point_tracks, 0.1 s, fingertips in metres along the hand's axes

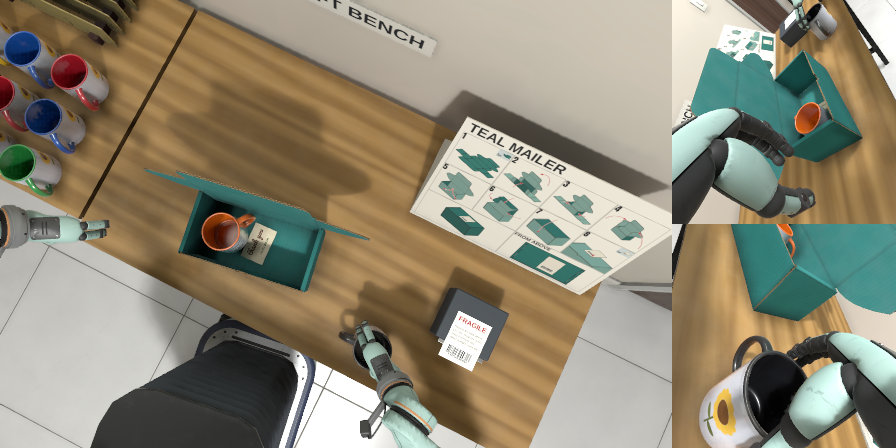R 73 261 979, 1 10 99, -39 -91 10, 81, tips 13 -16 100, 18 94 102, 4 94 103. L -436 11 841, 0 -3 100, -100 5 0, 35, tips 12 -15 105, 17 -63 106, 4 -62 105. Base. Camera 1090, -1 -11 -99
0: (375.2, 361.9, 0.860)
1: (380.8, 374.2, 0.974)
2: (361.1, 327.8, 0.984)
3 thumb: (0.013, -0.016, 0.100)
4 index: (0.018, 0.094, 0.102)
5 middle: (0.004, 0.094, 0.103)
10: (45.1, 232.6, 0.721)
11: (70.8, 229.8, 0.841)
12: (102.0, 228.3, 0.841)
13 thumb: (0.012, -0.015, 0.105)
14 index: (0.017, -0.063, 0.106)
15 middle: (0.004, -0.062, 0.105)
base: (0.000, 0.000, 0.000)

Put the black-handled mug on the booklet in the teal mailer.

0: (374.6, 361.3, 0.865)
1: (380.3, 373.5, 0.980)
2: (360.7, 327.5, 0.989)
3 thumb: (0.013, -0.017, 0.100)
10: (44.9, 232.5, 0.721)
11: (70.7, 229.7, 0.841)
12: (101.8, 228.2, 0.841)
13 thumb: (0.013, -0.015, 0.104)
